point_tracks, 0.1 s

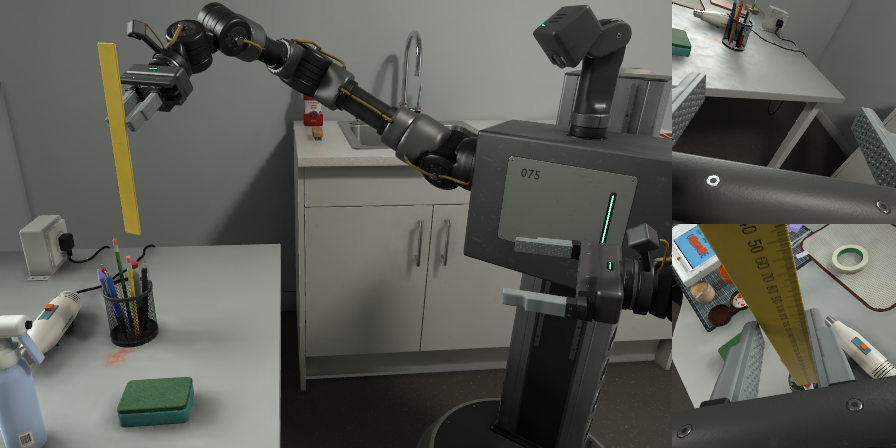R -343 -167 802, -35 77 -54, -92 -16 36, 33. L 247 62 672, -90 -11 42, 41 -51 75, 110. Camera 528, 2 -93 -37
0: (163.1, 75.0, 0.866)
1: (136.0, 121.5, 0.792)
2: (111.2, 118.6, 0.811)
10: (618.5, 282.3, 0.621)
11: (523.4, 242.4, 0.720)
12: (510.6, 298.6, 0.623)

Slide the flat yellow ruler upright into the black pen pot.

0: (163.6, 75.6, 0.866)
1: (128.8, 121.4, 0.798)
2: (119.3, 120.3, 0.806)
10: (618.6, 282.3, 0.621)
11: (523.6, 242.4, 0.720)
12: (510.7, 298.6, 0.623)
